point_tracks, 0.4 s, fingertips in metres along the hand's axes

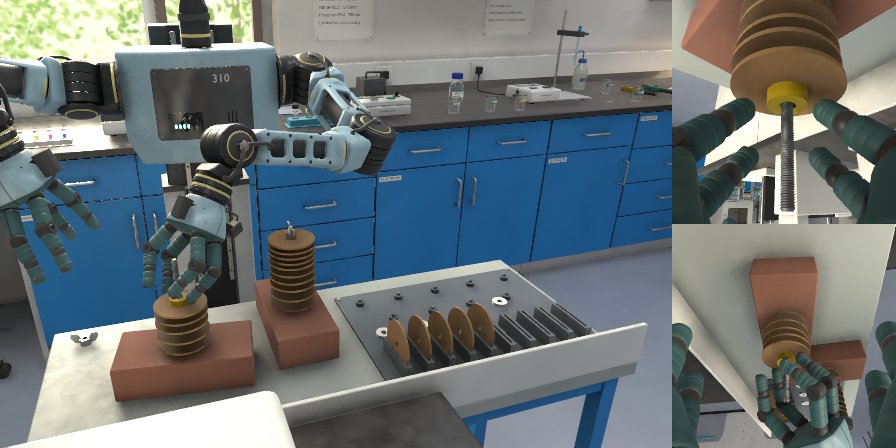R -363 29 722, 38 83 41, -14 -39 91, 112, tips 19 -66 131, 19 66 131, -19 66 131, -19 -66 131. L -234 89 765, -34 93 -16, 83 21 -51, 36, tips 18 26 131, 19 -26 131, -19 -25 131, -19 25 131. Base. Camera 534, 0 -92 -39
0: (9.3, 166.7, 0.673)
1: (48.4, 267.2, 0.662)
2: (79.4, 225.4, 0.782)
3 thumb: (0.019, -0.066, 0.131)
4 index: (0.019, 0.066, 0.131)
5 middle: (-0.019, 0.066, 0.131)
6 ring: (-0.019, -0.066, 0.131)
10: (202.7, 207.5, 0.785)
11: (184.4, 290.6, 0.751)
12: (158.0, 279.9, 0.780)
13 thumb: (0.018, 0.026, 0.131)
14 index: (0.019, -0.026, 0.131)
15 middle: (-0.019, -0.025, 0.131)
16 ring: (-0.019, 0.025, 0.131)
base: (0.000, 0.000, 0.000)

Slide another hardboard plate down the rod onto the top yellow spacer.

0: (9.6, 166.5, 0.673)
1: (48.4, 267.1, 0.662)
2: (79.4, 225.4, 0.782)
10: (232.1, 168.6, 0.803)
11: (217.4, 248.3, 0.769)
12: (189.3, 239.7, 0.796)
15 middle: (-0.019, -0.026, 0.131)
16 ring: (-0.019, 0.026, 0.131)
